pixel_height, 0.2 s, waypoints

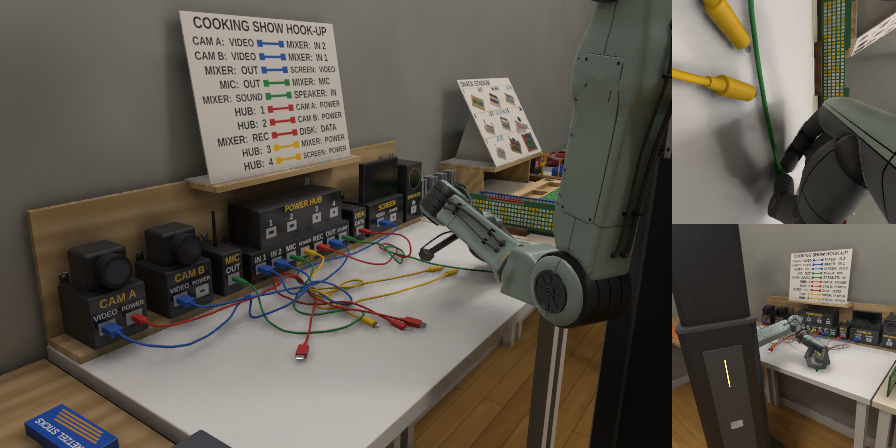R 370 419 1095, 69 71 -14, 21 -1 98, 0, tips 22 44 129, 25 66 130, 8 53 78, -14 49 71. Base. Camera 426, 0 27 96, 100 1 0

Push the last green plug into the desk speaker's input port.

R513267014500495500501t501511494i502491494m500501498r500501498 B500500500
